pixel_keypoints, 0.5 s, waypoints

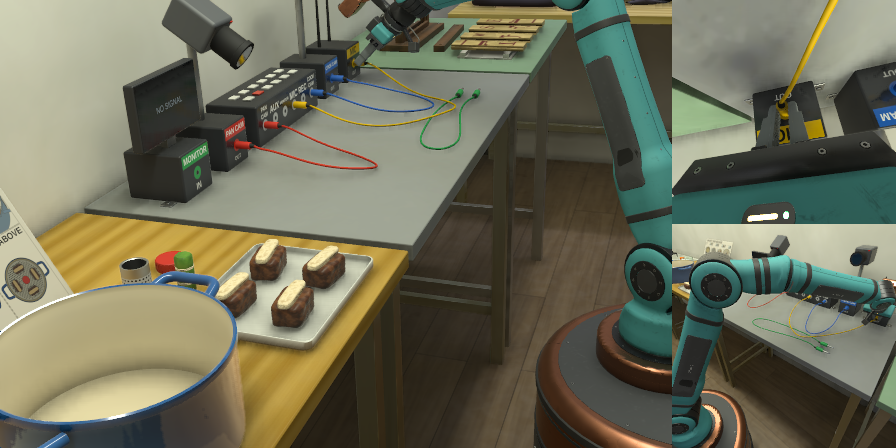R 66 -430 2236, -60 59 54, -36 40 -84, 13. Camera 1439, -6 -91 -41

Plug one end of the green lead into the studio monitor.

R552206500526251503520258497
